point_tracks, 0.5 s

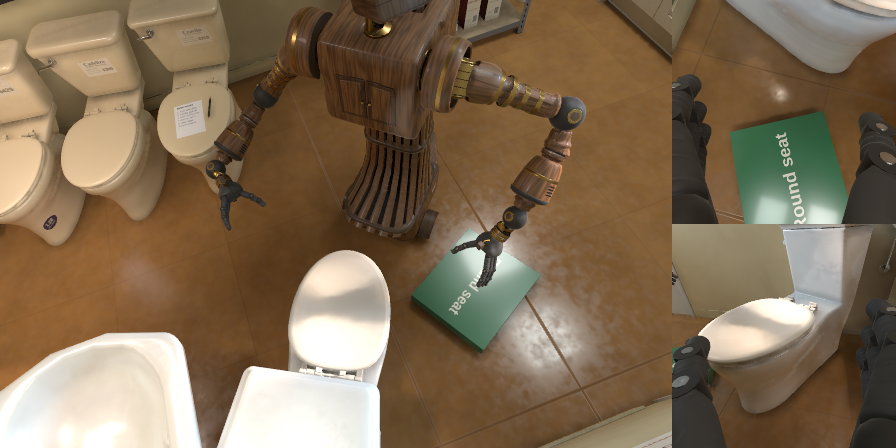R -333 -38 1656, 55 73 -40, -83 51 -21, 126, tips 0 -75 145, 23 74 147, 0 74 147, -23 74 147. L 461 146 1577, -48 71 51, -51 -70 50, 126, tips 0 76 145, 23 -74 147, 0 -74 147, -23 -74 147. Camera 2027, -12 -48 -87
0: (228.3, 189.3, 1.704)
1: (260.8, 202.3, 1.671)
2: (225.6, 222.8, 1.641)
3: (0.000, -0.075, 0.145)
4: (0.023, 0.074, 0.147)
5: (0.000, 0.074, 0.147)
6: (-0.023, 0.074, 0.147)
10: (490.9, 241.1, 1.516)
11: (454.7, 249.7, 1.613)
12: (482.3, 281.3, 1.540)
13: (0.000, 0.076, 0.145)
14: (0.023, -0.074, 0.147)
15: (0.000, -0.074, 0.147)
16: (-0.023, -0.074, 0.147)

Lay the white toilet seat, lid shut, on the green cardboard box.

0: (232.1, 195.9, 1.745)
1: (263.9, 208.8, 1.712)
2: (229.7, 228.8, 1.682)
10: (488.5, 247.3, 1.556)
11: (453.3, 255.4, 1.654)
12: (480.1, 286.4, 1.580)
